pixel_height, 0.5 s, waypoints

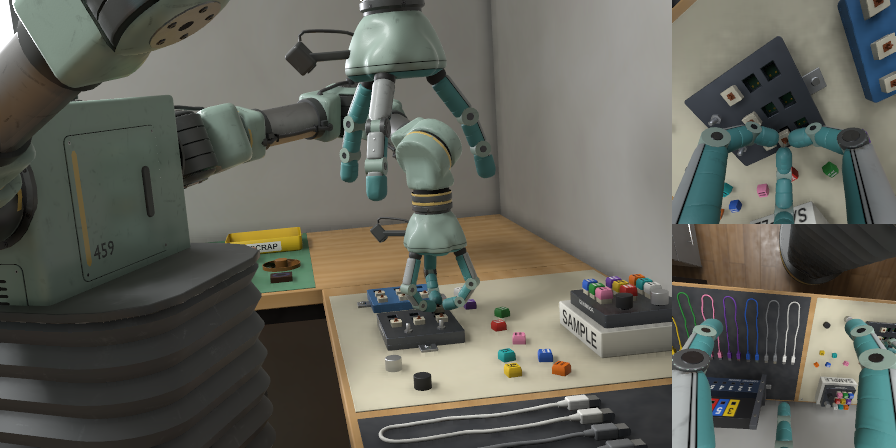R 58 88 726, 0 100 0, 36 0 93, 142, tips 0 -82 147, 71 41 147, -71 41 147. L 126 342 1102, 0 100 0, -7 0 100, 13, tips 0 14 133, 13 -7 134, -13 -7 133. Base. Camera 374, -2 18 98, 100 9 0

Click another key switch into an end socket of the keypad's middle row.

R401171286500500500500 L439321009500500500487t500483486i476514477m523513478 B500500500
